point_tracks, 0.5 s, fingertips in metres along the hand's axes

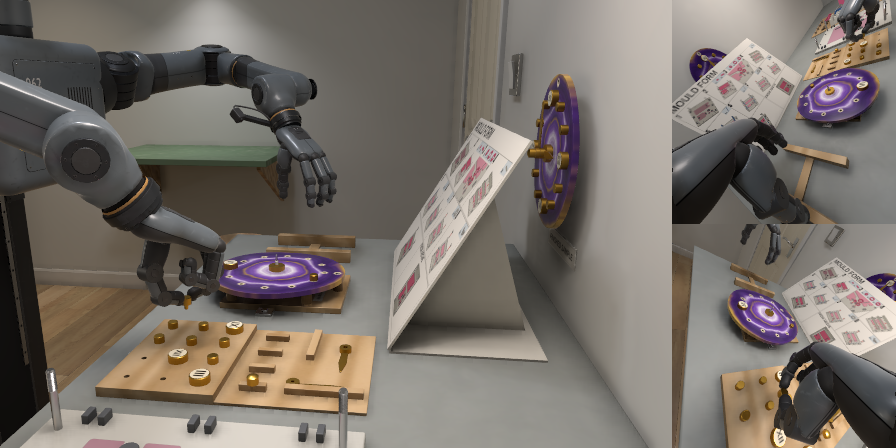R -181 98 676, -1 97 24, 81 -13 57, 0, tips 17 34 107, 25 57 109, 6 44 64, -13 42 57. L -72 -56 1080, -1 97 25, -68 -19 71, 82, tips 17 3 124, 28 -96 124, 6 -96 125, -17 -96 121. Base. Camera 313, 0 -97 -25
0: (181.7, 207.0, 0.647)
1: (179.5, 304.6, 0.670)
2: (195.3, 301.0, 0.681)
3 thumb: (0.017, 0.034, 0.107)
4 index: (0.025, 0.057, 0.109)
5 middle: (0.006, 0.044, 0.064)
6 ring: (-0.013, 0.042, 0.057)
10: (297.5, 132.4, 1.051)
11: (282.3, 190.5, 1.117)
12: (315.1, 198.3, 1.044)
13 thumb: (0.017, 0.003, 0.124)
14 index: (0.028, -0.096, 0.124)
15 middle: (0.006, -0.096, 0.125)
16 ring: (-0.017, -0.096, 0.121)
base: (0.000, 0.000, 0.000)

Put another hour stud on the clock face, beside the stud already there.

0: (268.4, 184.9, 0.737)
1: (265.5, 272.0, 0.759)
2: (275.6, 268.4, 0.774)
3 thumb: (0.018, 0.041, 0.104)
4 index: (0.024, 0.049, 0.104)
5 middle: (0.006, 0.045, 0.063)
6 ring: (-0.013, 0.042, 0.056)
10: (297.8, 132.5, 1.051)
11: (282.5, 190.6, 1.117)
12: (315.4, 198.4, 1.044)
13 thumb: (0.017, 0.002, 0.124)
